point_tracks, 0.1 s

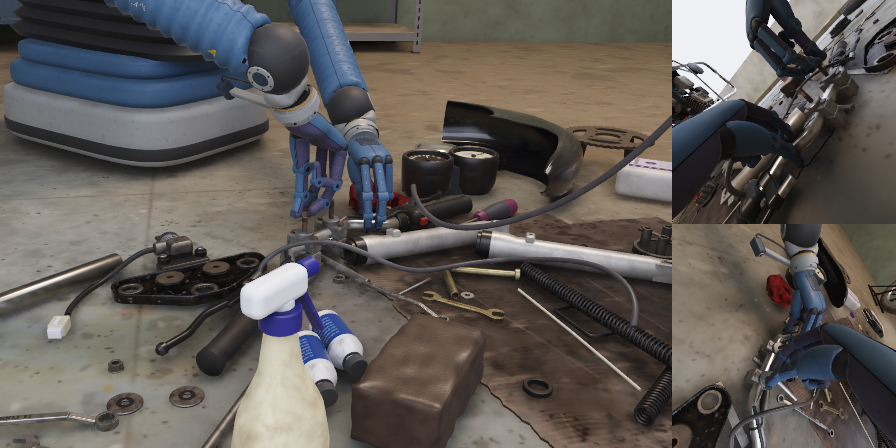R -47 -26 1011, -13 94 31, 69 -14 72, 9, tips 15 27 145, 23 50 140, 6 53 141, -9 32 67. L 55 -2 1126, 9 99 -7, -24 9 97, 19, tips 15 -24 144, 24 -58 142, 6 -58 142, -9 -35 58. Camera 442, 3 -93 -37
0: (313.0, 124.7, 0.974)
1: (295.6, 206.3, 1.001)
2: (309.9, 204.0, 1.022)
3: (0.015, 0.027, 0.145)
4: (0.023, 0.050, 0.140)
5: (0.006, 0.053, 0.141)
6: (-0.009, 0.032, 0.067)
10: (361.7, 149.3, 1.134)
11: (365.1, 222.6, 1.145)
12: (372.0, 220.4, 1.108)
13: (0.015, -0.024, 0.144)
14: (0.024, -0.058, 0.142)
15: (0.006, -0.058, 0.142)
16: (-0.009, -0.035, 0.058)

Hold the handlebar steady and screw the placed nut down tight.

0: (313.9, 125.5, 0.971)
1: (296.8, 205.4, 1.007)
2: (309.2, 205.2, 1.016)
3: (0.016, 0.041, 0.144)
4: (0.022, 0.045, 0.139)
5: (0.006, 0.045, 0.138)
6: (-0.009, 0.033, 0.063)
10: (361.6, 149.4, 1.134)
11: (366.1, 222.3, 1.138)
12: (370.3, 221.0, 1.115)
13: (0.017, -0.047, 0.143)
14: (0.021, -0.044, 0.137)
15: (0.005, -0.046, 0.138)
16: (-0.009, -0.036, 0.058)
